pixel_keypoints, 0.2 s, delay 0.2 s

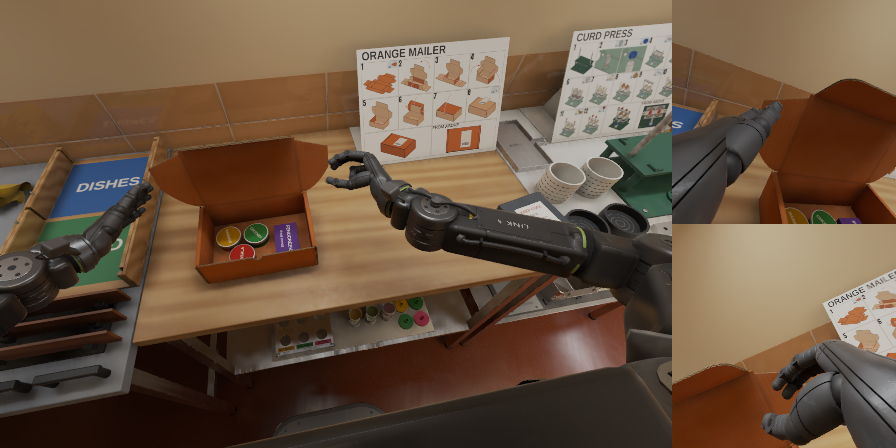R -4 -96 558, -92 -1 39, 19 -89 42, 23, tips 13 22 104, 20 57 105, 5 57 105, -9 34 56, -18 33 50. L -328 -6 564, 84 -2 54, 34 80 -49, 25, tips 47 -87 62, 22 -120 81, 4 -129 86, -15 -121 82, -33 -103 72. Base. Head -10 54. Camera 623, 0 -59 -81

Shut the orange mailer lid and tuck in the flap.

R559425555492437508498416534t500500500i500500500m500500500l500500500 L234491495317480458315458479t500500500i500500501m500501501r500500500l499500499 B500500500
